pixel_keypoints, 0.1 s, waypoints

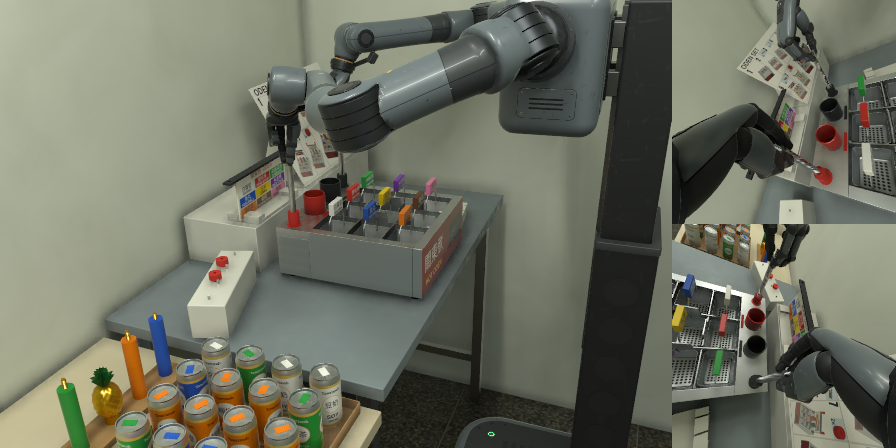R 10 -256 1678, 26 83 49, -82 46 -34, 0, tips 14 39 123, 25 61 124, 6 48 122, -14 42 56. L -105 -149 1451, 1 89 46, 24 45 -86, 2, tips 16 -38 123, 25 -59 125, 6 -55 124, -14 -43 57. Base. Camera 741, -5 -91 -40

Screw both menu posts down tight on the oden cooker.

R490286506506350497499354502t510531484i498480492m500498499r500500501 L448323498452402501453398497t504472487i498521491m500514492r500500500 B500500501
